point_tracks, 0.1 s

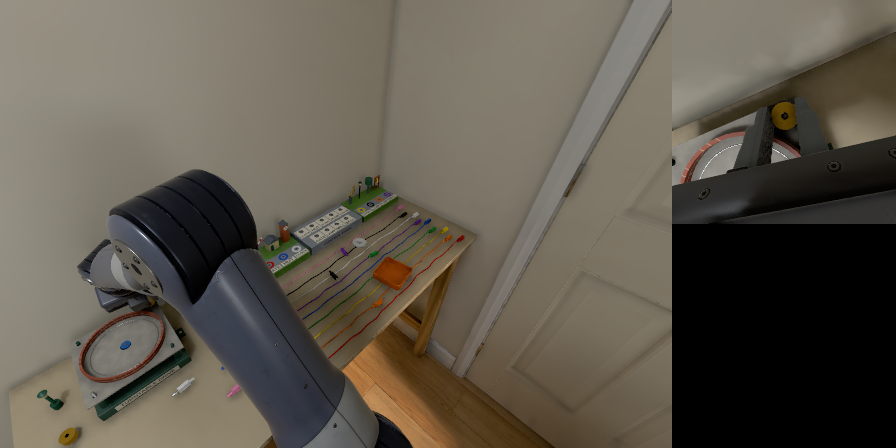R -436 172 687, -28 47 84, 80 -36 47, 23. Base. Camera 1428, 0 -79 -62
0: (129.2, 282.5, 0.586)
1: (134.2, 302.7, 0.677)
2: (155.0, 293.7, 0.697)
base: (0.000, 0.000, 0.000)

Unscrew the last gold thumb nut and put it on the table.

0: (138.7, 277.8, 0.596)
1: (137.4, 302.4, 0.677)
2: (152.0, 292.9, 0.698)
